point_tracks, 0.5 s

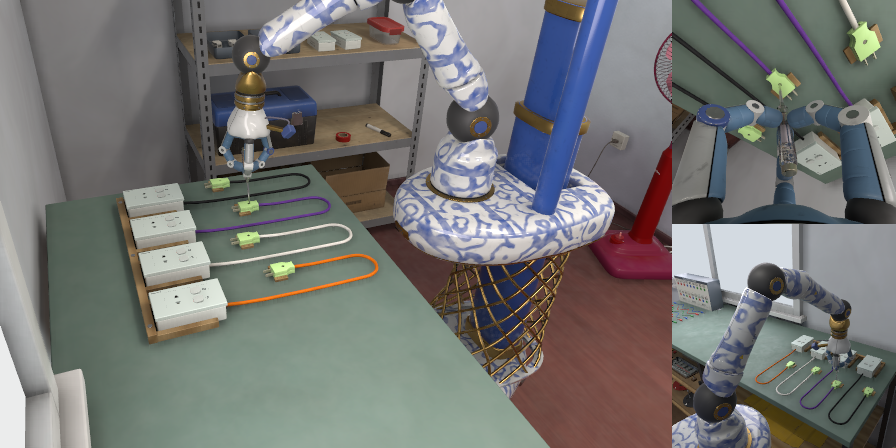R -191 -111 1248, -11 86 50, -76 26 -60, 8, tips 0 -11 131, 9 7 131, -11 8 131. Base. Camera 686, 5 -84 -54
0: (247.9, 118.5, 1.187)
1: (251.5, 170.1, 1.256)
2: (240.4, 172.8, 1.239)
3: (0.000, -0.011, 0.131)
4: (0.009, 0.007, 0.131)
5: (-0.011, 0.008, 0.131)
base: (0.000, 0.000, 0.000)

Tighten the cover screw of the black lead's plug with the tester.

0: (247.7, 120.2, 1.189)
1: (254.1, 171.5, 1.260)
2: (237.2, 174.5, 1.239)
3: (-0.001, 0.009, 0.116)
4: (-0.021, -0.008, 0.094)
5: (0.021, -0.010, 0.088)
